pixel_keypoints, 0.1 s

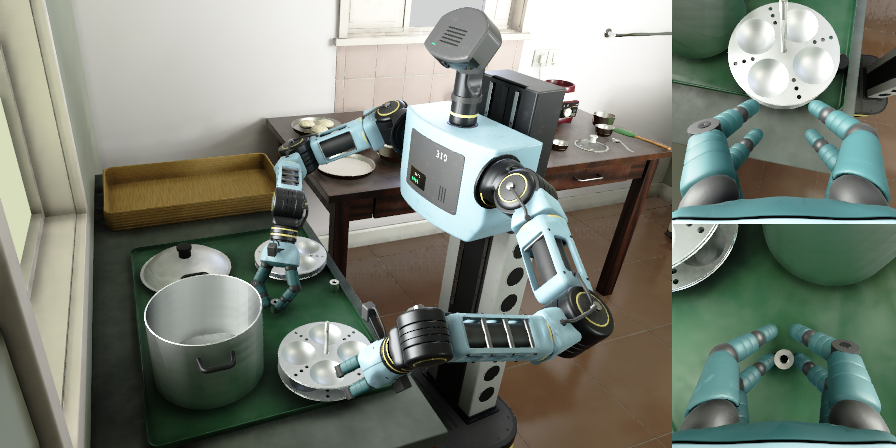R -136 172 1186, -13 99 -9, -98 -12 14, 11, tips 19 -14 130, 19 13 130, -19 17 131, -19 -17 131. L 46 254 907, -33 46 82, 86 -22 47, 50, tips 19 33 131, 19 -33 131, -19 -33 131, -19 33 131. Base. Camera 767, 4 -87 -49

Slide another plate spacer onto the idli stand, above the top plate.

R445531494446613493430610494t500499500i500502501m500497500r500502500 L556697500543714500509735500t500500500i500499499m500500500r500500500 B500500500
